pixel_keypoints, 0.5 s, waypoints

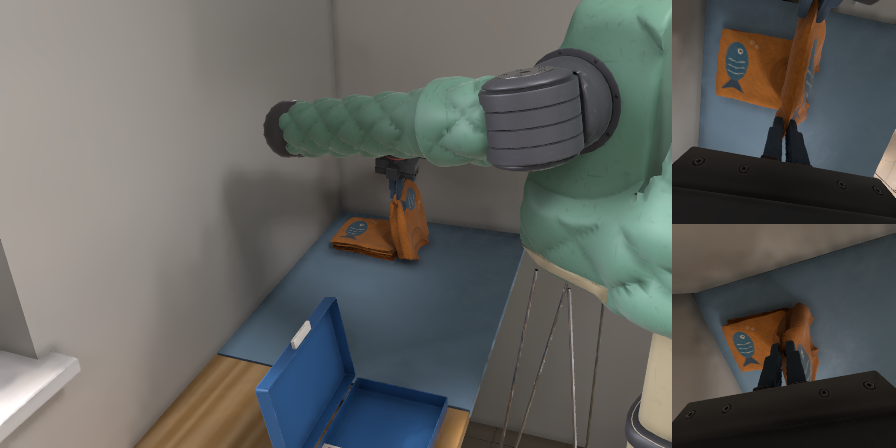R 221 -142 2030, -3 87 50, 92 22 -32, 8. L 168 -84 1918, 3 79 62, 92 22 -32, 6. Base. Camera 1008, -5 -89 -45

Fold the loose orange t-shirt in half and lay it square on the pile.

R563379513553432514564437513 L545409515548464514537460515 B500500500
